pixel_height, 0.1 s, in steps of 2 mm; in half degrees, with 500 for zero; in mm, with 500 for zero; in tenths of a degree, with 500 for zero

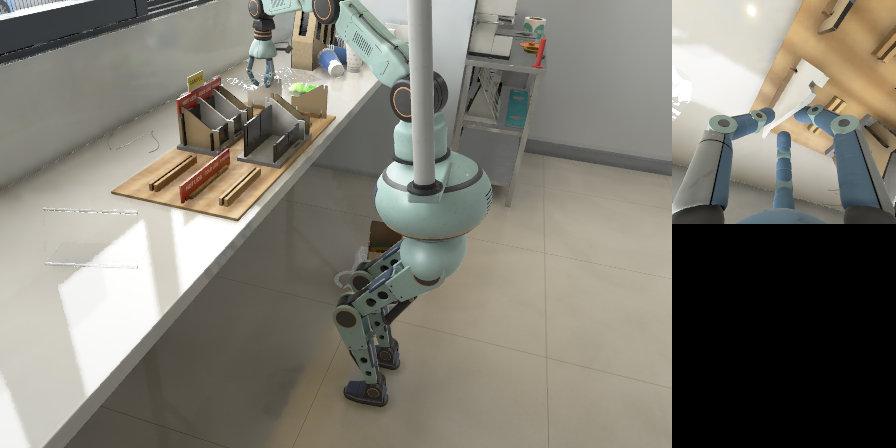R -227 587 1919, -1 100 0, -30 0 -95, 27, tips 0 -21 146, 20 11 146, -19 11 146. Base. Camera 1544, 3 52 86, 100 -5 0

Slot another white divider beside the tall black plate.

R263086470500500500492t500505500i497498500m503498500 B500500500
